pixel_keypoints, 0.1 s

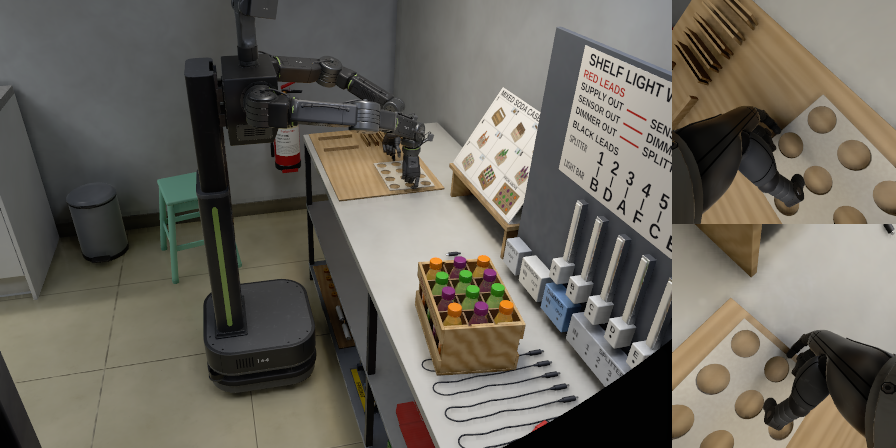R 273 -169 2111, -11 38 92, 17 92 -36, 41, tips 13 3 98, 13 78 98, 5 36 62, -8 33 56, -18 33 50. L 239 -258 2257, 13 99 -8, 16 -10 -98, 42, tips 13 -3 97, 12 -78 98, 5 -37 62, -8 -34 56, -18 -33 50. Base. Camera 1806, -1 -85 -52

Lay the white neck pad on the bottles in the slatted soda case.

R582392488572406488574425490t500500499i500494501m500500500r500500500l501500500 L555343490561385492557389487t500501501i500504500m501500500r500500501l500500500 B500500500
